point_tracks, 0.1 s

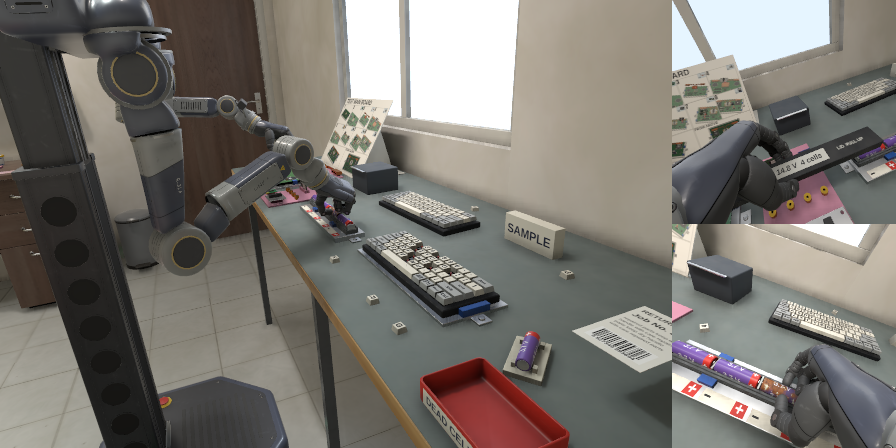R -1 -23 1065, -6 77 64, 94 -18 30, 5, tips 18 33 107, 18 61 108, 6 44 66, -10 40 58, -21 40 53. L -153 -210 1310, 36 93 -3, -91 34 -24, 26, tips 15 -26 124, 23 -67 126, 7 -67 125, -10 -43 56, -22 -42 51. Base. Camera 363, -8 -94 -34
0: (337.3, 174.4, 0.989)
1: (329.9, 214.9, 1.061)
2: (339.0, 213.2, 1.069)
3: (0.018, 0.033, 0.107)
4: (0.018, 0.061, 0.108)
5: (0.006, 0.044, 0.066)
6: (-0.010, 0.040, 0.058)
7: (-0.021, 0.040, 0.053)
10: (272.5, 120.7, 1.313)
11: (279.3, 158.3, 1.304)
12: (293.0, 153.8, 1.315)
13: (0.015, -0.026, 0.124)
14: (0.023, -0.067, 0.126)
15: (0.007, -0.067, 0.125)
16: (-0.010, -0.043, 0.056)
17: (-0.022, -0.042, 0.051)
base: (0.000, 0.000, 0.000)

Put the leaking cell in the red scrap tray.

0: (337.1, 173.2, 0.988)
1: (330.7, 213.6, 1.061)
2: (338.0, 212.2, 1.067)
3: (0.021, 0.058, 0.090)
4: (0.023, 0.037, 0.091)
5: (0.006, 0.044, 0.063)
6: (-0.010, 0.041, 0.057)
7: (-0.021, 0.040, 0.052)
10: (272.4, 120.6, 1.313)
11: (281.5, 157.4, 1.306)
12: (290.6, 154.5, 1.313)
13: (0.016, -0.044, 0.119)
14: (0.023, -0.057, 0.122)
15: (0.006, -0.059, 0.122)
